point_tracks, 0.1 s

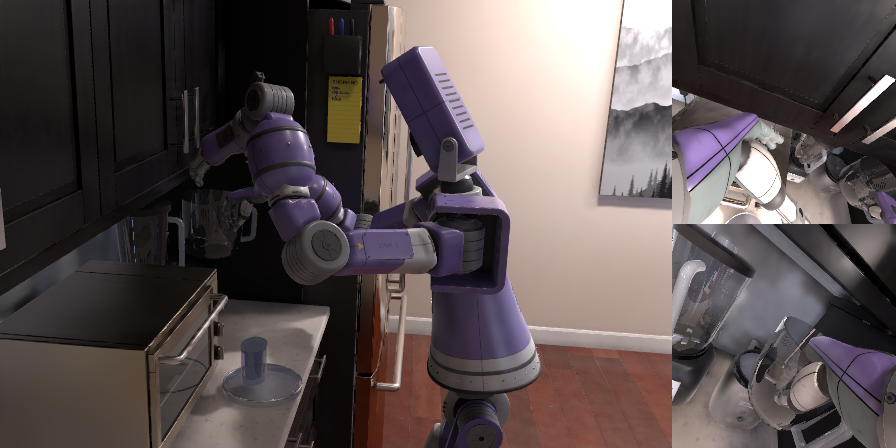R -271 10 1935, -29 89 35, -88 -40 27, 0, tips 16 45 124, 20 60 123, 4 54 125, -12 54 121. L -227 -125 1497, -2 40 92, 95 -29 14, 96, tips 15 12 123, 21 -106 124, 4 -106 125, -13 -107 122. Camera 796, 3 -96 -26
0: (243.6, 185.5, 1.893)
1: (235.3, 228.4, 1.932)
2: (228.9, 225.3, 1.937)
3: (0.016, 0.045, 0.124)
4: (0.020, 0.060, 0.123)
5: (0.004, 0.054, 0.125)
6: (-0.012, 0.054, 0.121)
10: (215.8, 131.9, 1.386)
11: (251.1, 154.0, 1.505)
12: (196.0, 169.8, 1.488)
13: (0.015, 0.012, 0.123)
14: (0.021, -0.106, 0.124)
15: (0.004, -0.106, 0.125)
16: (-0.013, -0.107, 0.122)

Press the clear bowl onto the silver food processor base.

0: (229.3, 185.9, 1.889)
1: (220.9, 228.6, 1.928)
2: (214.6, 225.5, 1.934)
3: (0.017, 0.075, 0.107)
4: (0.020, 0.052, 0.121)
5: (0.005, 0.042, 0.118)
6: (-0.012, 0.052, 0.120)
10: (215.6, 132.1, 1.386)
11: (250.9, 154.1, 1.504)
12: (195.9, 170.0, 1.488)
